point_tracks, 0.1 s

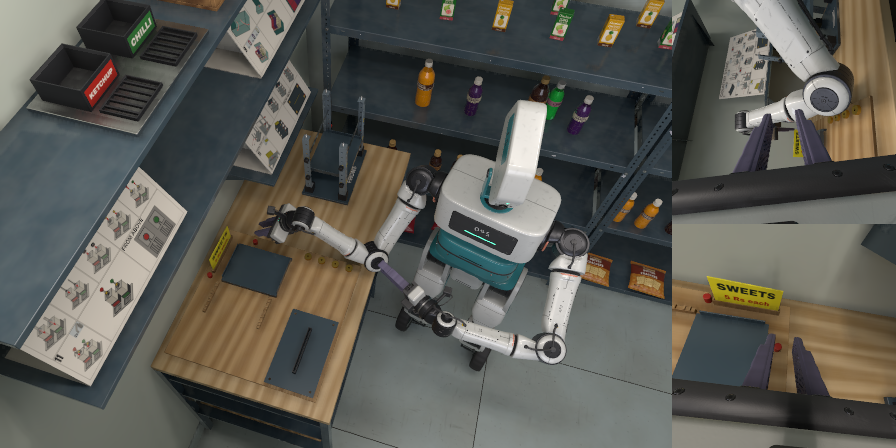R -264 18 1897, -62 14 77, 35 -83 43, 26. L 153 139 1714, -64 -60 48, 24 43 87, 34. Base. Camera 1727, -1 -55 -83
0: (278.5, 223.4, 1.804)
1: (257.3, 233.5, 1.887)
2: (262.6, 222.6, 1.907)
10: (409.9, 292.0, 1.657)
11: (384.6, 269.9, 1.738)
12: (381.8, 263.8, 1.691)
base: (0.000, 0.000, 0.000)

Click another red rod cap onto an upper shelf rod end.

0: (275.4, 226.6, 1.847)
1: (257.1, 241.0, 1.929)
2: (261.8, 230.5, 1.952)
